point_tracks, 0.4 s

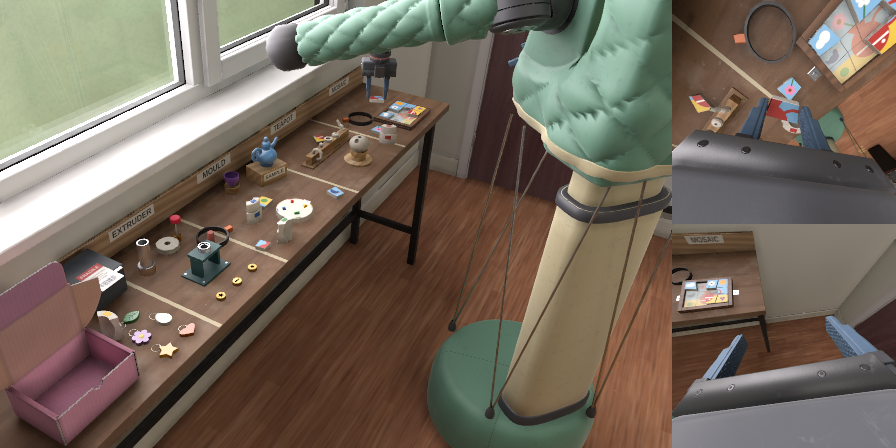R 636 -591 2112, -62 14 77, 53 -65 54, 110. L 135 -429 2020, -4 82 57, 100 3 3, 44. Base. Camera 927, 4 -82 -57
0: (548.6, 40.1, 2.019)
1: (510.9, 62.6, 2.077)
2: (524.6, 44.0, 2.147)
10: (378.5, 58.9, 1.952)
11: (385.2, 94.4, 2.021)
12: (366.1, 93.8, 2.019)
base: (0.000, 0.000, 0.000)

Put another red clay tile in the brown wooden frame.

0: (548.7, 40.2, 2.019)
1: (511.0, 62.7, 2.077)
2: (524.7, 44.0, 2.148)
10: (390.7, 59.9, 2.001)
11: (395.4, 93.3, 2.078)
12: (379.5, 95.0, 2.062)
